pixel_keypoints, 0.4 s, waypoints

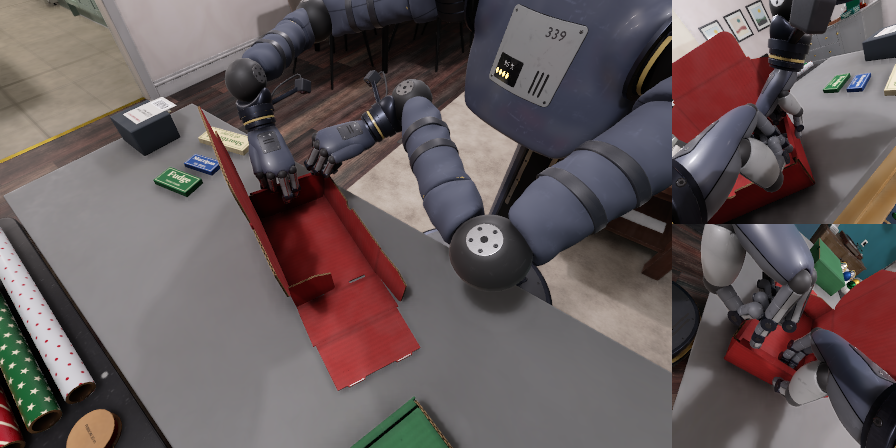R -100 -66 696, 4 65 76, 40 68 -61, 8, tips 15 34 123, 23 57 123, 6 57 122, -10 43 56, -22 42 51. L -39 -108 683, -40 58 71, 84 -7 53, 0, tips 21 -44 80, 17 -49 125, 6 -44 74, -10 -40 66, -23 -39 60. Base. Camera 526, -5 -66 -75

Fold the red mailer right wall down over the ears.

R441381502449449498452457505t501508499i500499500m500498501r500500500l500500500 L502364523484431521476431522t500500500i501504499m500501500r500500501l500500500 B500500500
